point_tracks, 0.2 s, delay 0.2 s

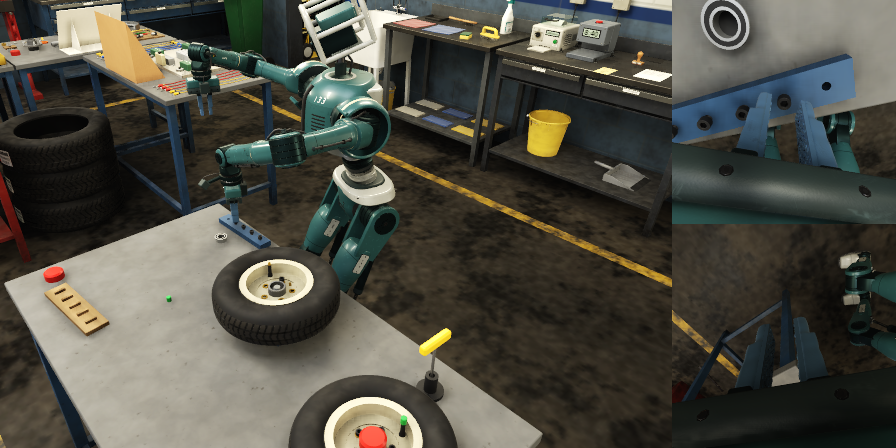R -468 -407 1939, -1 86 52, 94 -17 30, 20. L -319 -26 1698, -1 85 53, -25 -51 82, 24. Base. Camera 922, 1 -85 -53
0: (201.2, 77.2, 1.877)
1: (199.7, 110.9, 1.933)
2: (210.8, 109.8, 1.945)
10: (230.4, 181.1, 1.635)
11: (233.4, 211.4, 1.716)
12: (234.7, 218.4, 1.680)
base: (0.000, 0.000, 0.000)

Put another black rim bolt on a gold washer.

0: (201.3, 77.2, 1.877)
1: (199.7, 110.9, 1.933)
2: (210.8, 109.7, 1.945)
10: (230.7, 184.4, 1.642)
11: (233.8, 216.5, 1.713)
12: (234.4, 219.6, 1.697)
